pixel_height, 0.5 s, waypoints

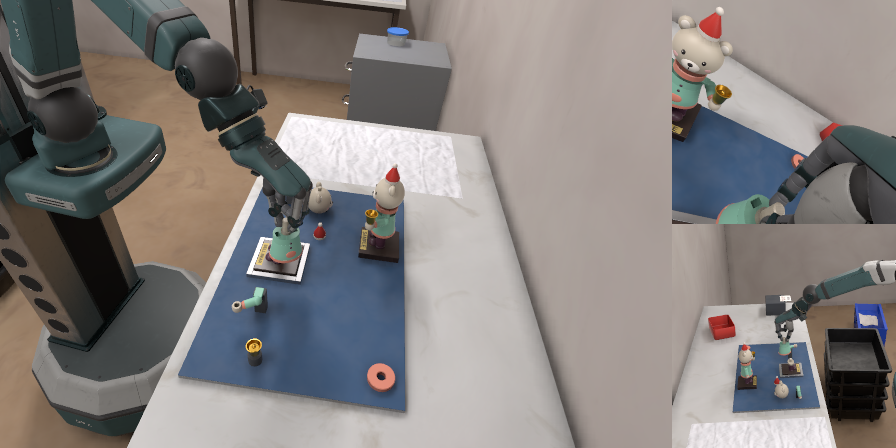R -46 410 467, 0 100 -1, 84 0 -54, 0, tips 15 36 124, 16 57 126, 7 44 65. Camera 554, 5 66 75, 100 -7 0

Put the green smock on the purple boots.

R277202145501494501500t501511496i502489496m500501498
